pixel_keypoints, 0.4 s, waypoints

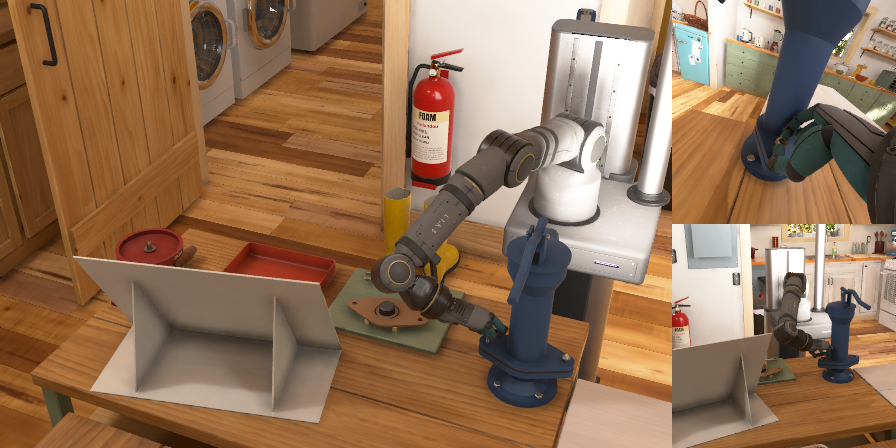R 270 195 1464, 48 56 67, 74 16 -66, 2, tips 16 29 90, 17 49 91, 6 38 53. Base. Camera 1035, -2 -85 -53

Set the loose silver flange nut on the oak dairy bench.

R619588562644647548649651549t501509496i501491495m500500500 B500500500
